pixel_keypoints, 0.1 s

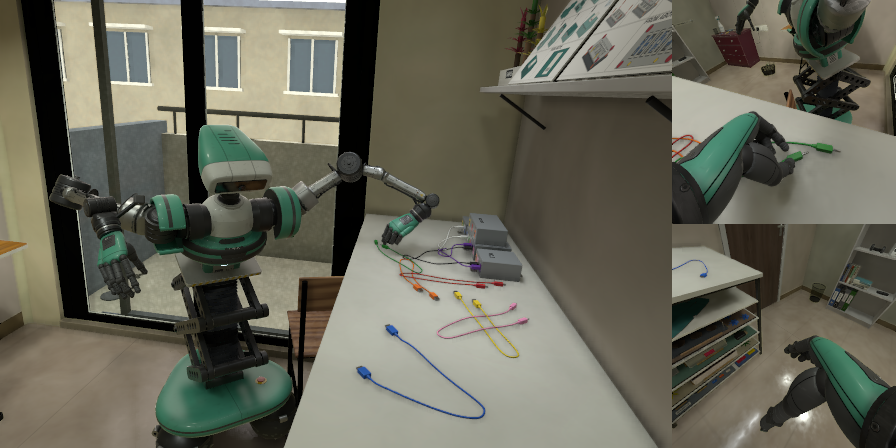R -504 143 1148, 41 84 36, 20 31 -93, 96, tips 15 -12 123, 21 106 124, 4 106 125, -13 107 122, -28 104 102. L 195 66 1675, -32 74 59, 79 -13 59, 3, tips 15 -34 123, 16 -61 124, 7 -43 73, -10 -40 65, -21 -39 59. Base. Camera 568, 5 -96 -29

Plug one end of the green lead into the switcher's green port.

R277524500 L564495502553527507547530502t500499500i500501500m500500501r500500500l500501500 B500500500
